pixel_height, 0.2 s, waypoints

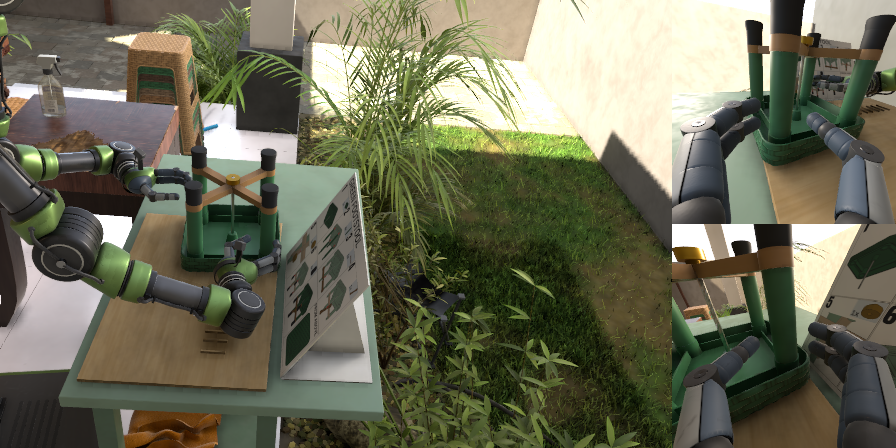R -86 857 1162, 35 0 94, 94 0 -35, 54, tips 0 -36 146, 12 35 147, -12 35 147. L -305 852 1360, 95 -4 -32, -32 3 -95, 51, tips 0 34 145, 12 -33 146, -12 -33 146. Base. Camera 950, 6 56 83, 99 -10 0

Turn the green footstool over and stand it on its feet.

R259244093500500501501t500500500i500500500m500500500 L185192091497499502499t500499500i500500500m500500500 B500500500
